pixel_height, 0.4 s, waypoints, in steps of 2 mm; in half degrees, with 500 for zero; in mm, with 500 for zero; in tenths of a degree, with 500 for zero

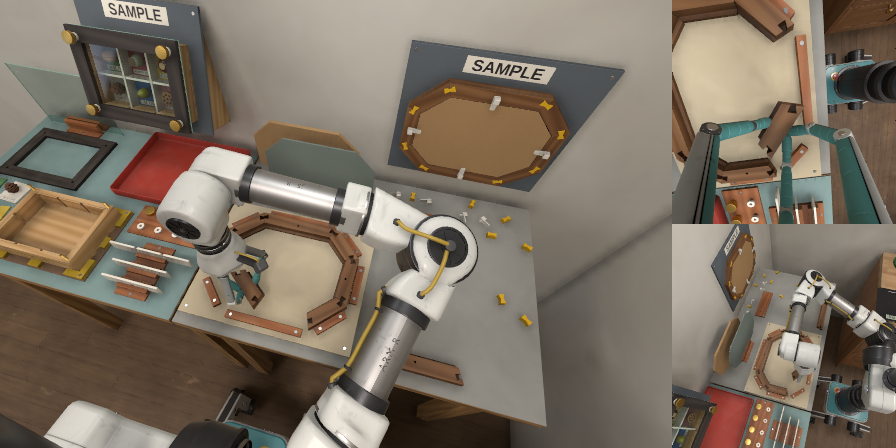R -195 667 270, 1 100 0, -79 0 -61, 20, tips 0 -28 199, 6 9 196, -6 9 196. Base. Camera 1583, 1 84 55, 100 -1 0

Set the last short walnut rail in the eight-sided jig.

R212279453501514500486t500530491i485486491m515486491 B500500500
